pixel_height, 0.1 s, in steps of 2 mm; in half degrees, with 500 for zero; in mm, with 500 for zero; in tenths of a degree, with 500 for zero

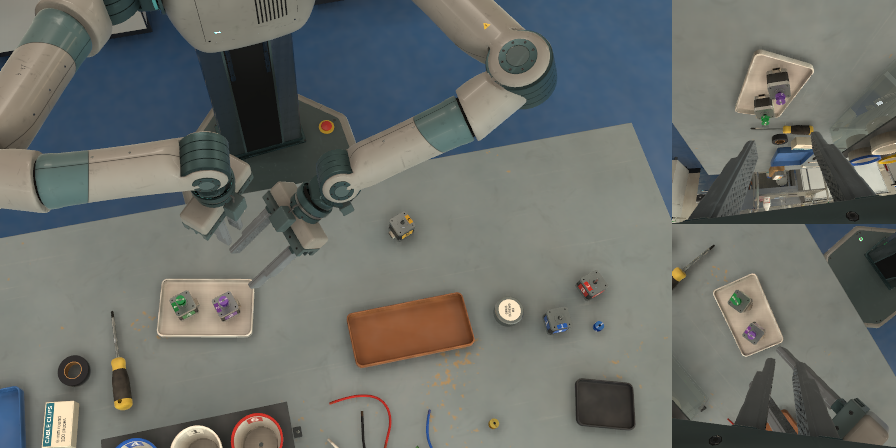R -191 1203 495, 0 100 0, 52 0 85, 23. L -168 1290 462, -65 66 -37, 49 0 -87, 66. Base. Camera 2270, 0 92 39, 100 0 0

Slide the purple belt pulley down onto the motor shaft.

R229229533 L247263491500500500500 B500500500
